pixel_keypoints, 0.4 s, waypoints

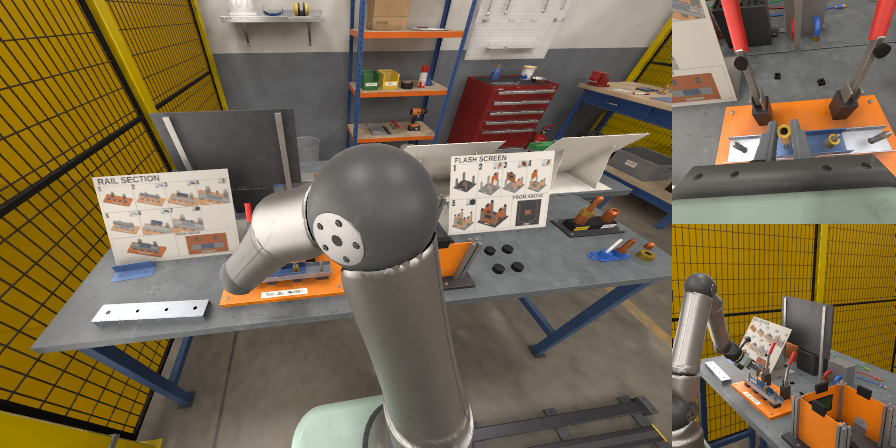R -204 94 682, -8 -2 100, 99 -8 8, 17. Base. Camera 659, 0 -75 -67

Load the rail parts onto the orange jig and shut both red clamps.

R422573540427560534437558533 B500500500
